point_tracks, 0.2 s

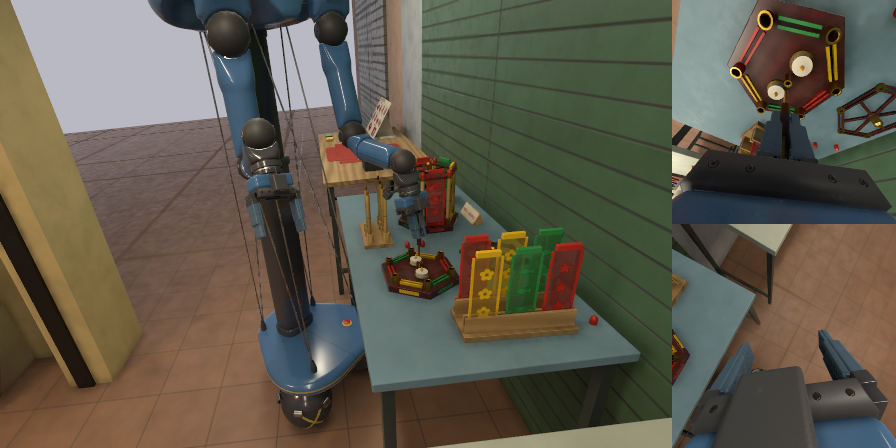R -121 12 829, 25 96 -9, -76 13 -63, 94. L 253 30 1138, 26 95 17, 83 -31 47, 13. Base. Camera 1447, -9 -90 -42
0: (267.9, 176.9, 0.840)
1: (301.4, 224.9, 0.865)
2: (257.4, 232.3, 0.793)
10: (409.3, 194.7, 1.117)
11: (421.9, 231.0, 1.145)
12: (414.1, 234.4, 1.130)
base: (0.000, 0.000, 0.000)

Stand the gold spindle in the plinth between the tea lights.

0: (267.7, 176.6, 0.841)
1: (301.2, 224.5, 0.865)
2: (257.2, 231.8, 0.793)
10: (408.9, 198.9, 1.126)
11: (420.2, 235.5, 1.150)
12: (415.4, 237.6, 1.141)
